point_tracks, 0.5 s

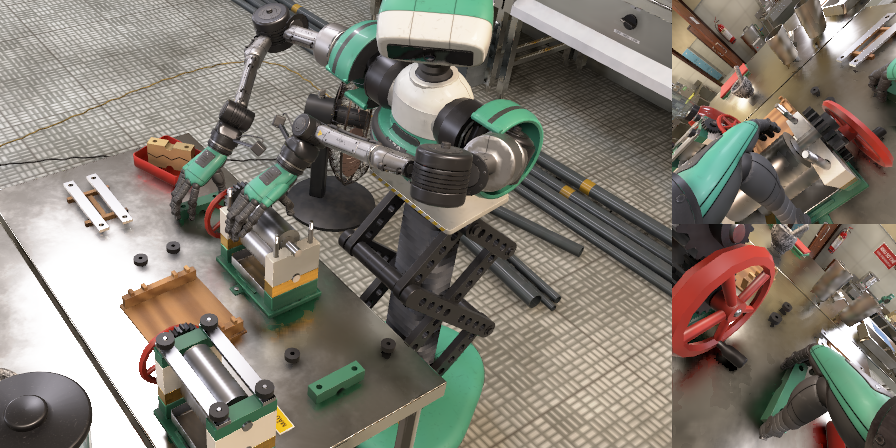R -299 -40 1894, -7 78 62, -73 39 -57, 94, tips 16 -8 124, 21 88 128, 4 113 123, -13 111 120, -28 98 106. L -153 -3 1685, -6 79 60, 85 -28 45, 96, tips 15 22 118, 21 -115 118, 4 -116 120, -13 -116 116, -27 -110 99. Base. Camera 1183, 7 -78 -62
0: (202.4, 162.1, 1.820)
1: (224.0, 196.5, 1.926)
2: (183.3, 215.1, 1.862)
3: (0.016, -0.008, 0.124)
4: (0.021, 0.088, 0.128)
5: (0.004, 0.113, 0.123)
6: (-0.013, 0.111, 0.120)
7: (-0.028, 0.098, 0.106)
10: (259.7, 172.1, 1.613)
11: (284.5, 213.5, 1.712)
12: (233.6, 229.4, 1.659)
13: (0.015, 0.022, 0.118)
14: (0.021, -0.115, 0.118)
15: (0.004, -0.116, 0.120)
16: (-0.013, -0.116, 0.116)
17: (-0.027, -0.110, 0.099)
base: (0.000, 0.000, 0.000)

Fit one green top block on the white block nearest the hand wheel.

0: (204.2, 144.6, 1.783)
1: (223.1, 182.0, 1.885)
2: (187.2, 197.8, 1.829)
3: (0.010, 0.018, 0.127)
4: (0.021, 0.085, 0.128)
5: (0.005, 0.090, 0.125)
6: (-0.011, 0.100, 0.123)
7: (-0.028, 0.099, 0.106)
10: (264.4, 144.7, 1.555)
11: (289.6, 188.6, 1.654)
12: (237.3, 204.5, 1.602)
17: (-0.028, -0.113, 0.096)
